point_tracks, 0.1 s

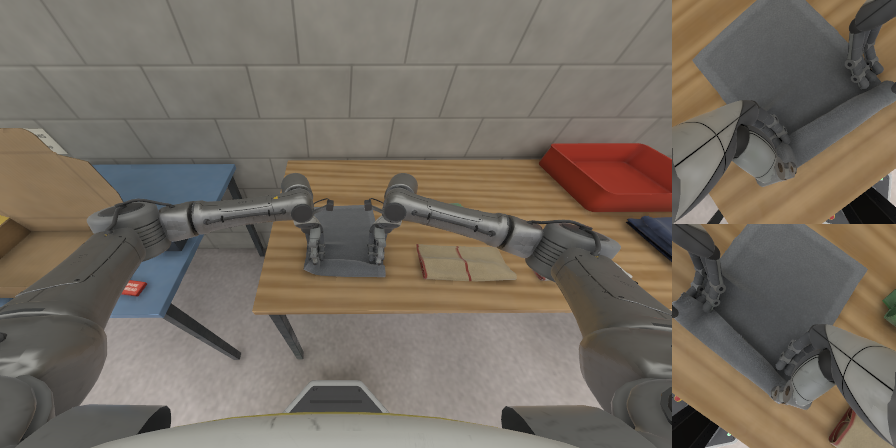R 126 108 702, -8 99 7, -12 -8 99, 27, tips 15 29 135, 25 72 136, 6 73 135, -11 73 132. L -59 108 704, 7 100 7, -12 8 -99, 31, tips 15 -29 134, 24 -77 135, 6 -77 136, -11 -72 131. Base. Head 0 49. Camera 643, 0 -66 -75
0: (378.7, 219.2, 0.694)
1: (377.3, 259.1, 0.679)
2: (373.0, 255.6, 0.726)
3: (0.015, 0.029, 0.135)
4: (0.025, 0.072, 0.136)
5: (0.006, 0.073, 0.135)
6: (-0.011, 0.073, 0.132)
10: (313.2, 219.3, 0.696)
11: (314.4, 259.2, 0.679)
12: (317.8, 255.5, 0.729)
13: (0.015, -0.029, 0.134)
14: (0.024, -0.077, 0.135)
15: (0.006, -0.077, 0.136)
16: (-0.011, -0.072, 0.131)
base: (0.000, 0.000, 0.000)
head: (0.001, 0.848)

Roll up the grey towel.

0: (380.5, 217.7, 0.673)
1: (377.7, 258.2, 0.674)
2: (373.5, 253.0, 0.719)
3: (0.015, 0.029, 0.134)
5: (0.006, 0.072, 0.135)
10: (311.7, 217.8, 0.675)
11: (314.3, 258.3, 0.675)
12: (317.4, 252.9, 0.723)
14: (0.024, -0.076, 0.136)
15: (0.007, -0.073, 0.136)
